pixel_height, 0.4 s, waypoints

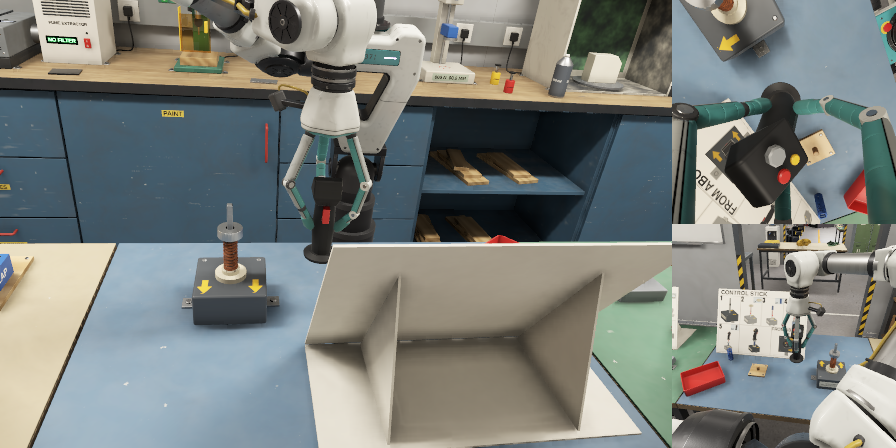R 9 373 694, 0 100 0, 79 0 62, 30, tips 0 -21 198, 14 9 197, -23 11 199. Base. Camera 526, 4 48 88, 100 -8 0

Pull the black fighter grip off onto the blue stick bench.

R318256084500500500485t499516495i486492495m527484488 B500500500
